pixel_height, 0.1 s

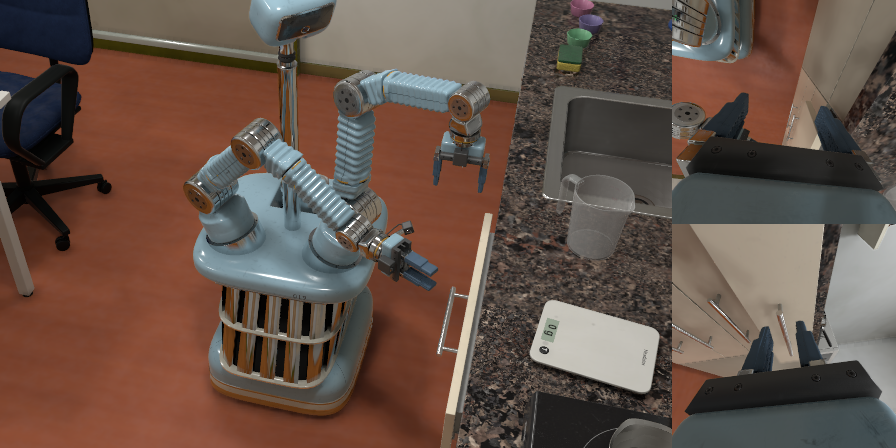R 217 1332 1367, 74 0 -67, 0 -100 0, 34. L 296 1232 1587, 0 100 0, 97 0 -25, 94. Camera 1374, 0 65 76, 100 -1 0

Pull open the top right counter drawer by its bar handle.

R440286038500500500500 L458181142
